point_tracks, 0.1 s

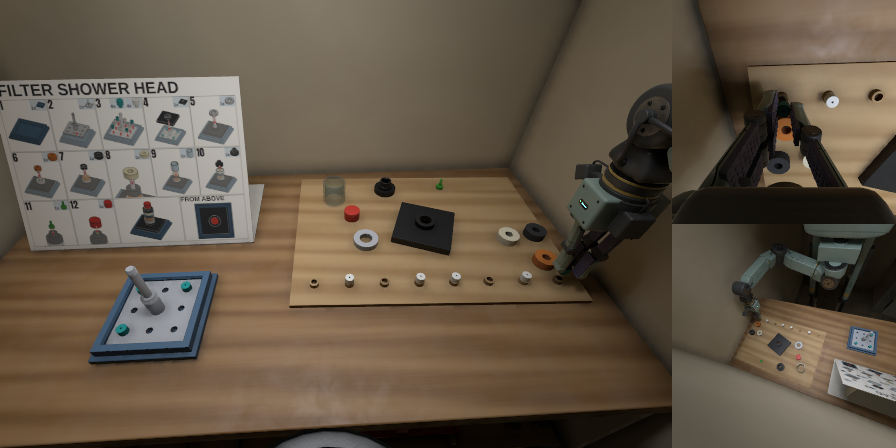R 380 61 522, 0 73 69, -100 -1 1, 13. Base. Head -3 43. Camera 464, 0 -73 -69
0: (613.6, 203.7, 0.439)
1: (580.1, 260.8, 0.522)
2: (559.4, 260.6, 0.522)
base: (0.000, 0.000, 0.000)
head: (-0.050, 0.759)

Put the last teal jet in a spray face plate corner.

0: (605.5, 194.0, 0.423)
1: (570.5, 253.7, 0.506)
2: (552.6, 255.2, 0.504)
